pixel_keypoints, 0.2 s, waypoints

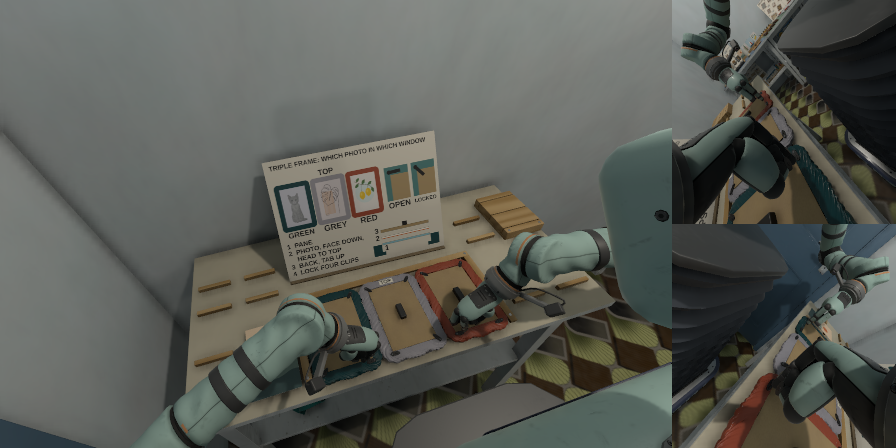R 266 212 637, 7 70 71, -96 24 -15, 0, tips 18 37 68, 14 41 105, 5 36 63. L 52 261 605, 6 70 71, -96 24 -15, 0, tips 18 -38 67, 14 -40 105, 5 -37 63. Base. Camera 659, -7 -70 -71

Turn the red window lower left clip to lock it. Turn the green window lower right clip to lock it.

R641608514631652512622656512t500501500i500500500m500500500 L533655508528699507537695507t501500499i500501500m501500500 B500500500
